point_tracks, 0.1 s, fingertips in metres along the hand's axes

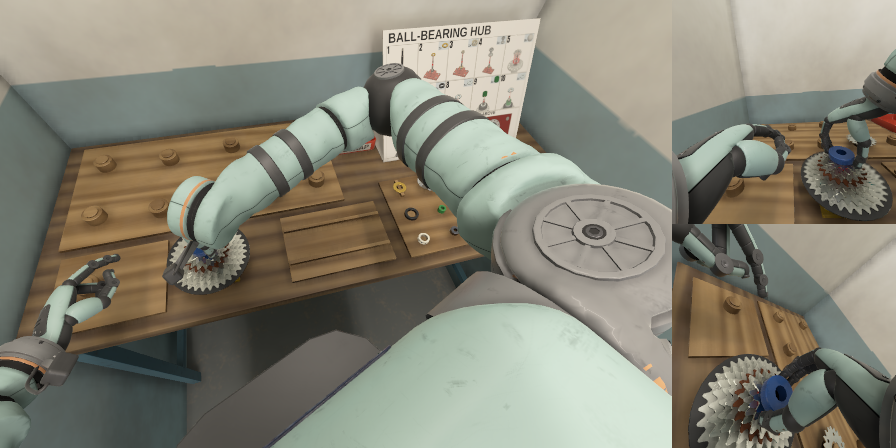R -245 37 527, -4 54 84, -78 -54 31, 42, tips 13 11 105, 18 67 106, 3 66 106. L -316 100 440, 42 -6 90, 60 77 -23, 0, tips 28 -65 80, 24 -92 101, 4 -34 54. Base. Camera 577, 5 -54 -84
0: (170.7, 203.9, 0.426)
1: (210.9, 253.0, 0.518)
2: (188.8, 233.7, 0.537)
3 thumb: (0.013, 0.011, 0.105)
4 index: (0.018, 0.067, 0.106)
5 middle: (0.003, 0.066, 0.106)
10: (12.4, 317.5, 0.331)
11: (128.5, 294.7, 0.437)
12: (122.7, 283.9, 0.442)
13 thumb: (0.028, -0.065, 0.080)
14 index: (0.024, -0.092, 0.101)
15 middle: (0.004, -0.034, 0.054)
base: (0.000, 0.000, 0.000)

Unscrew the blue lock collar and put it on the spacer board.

0: (171.7, 203.7, 0.427)
1: (212.0, 245.4, 0.526)
2: (189.1, 240.1, 0.530)
3 thumb: (0.012, 0.011, 0.105)
4 index: (0.018, 0.067, 0.105)
5 middle: (0.003, 0.065, 0.106)
10: (13.1, 317.2, 0.331)
11: (129.0, 294.5, 0.438)
12: (123.2, 283.7, 0.442)
13 thumb: (0.027, -0.066, 0.080)
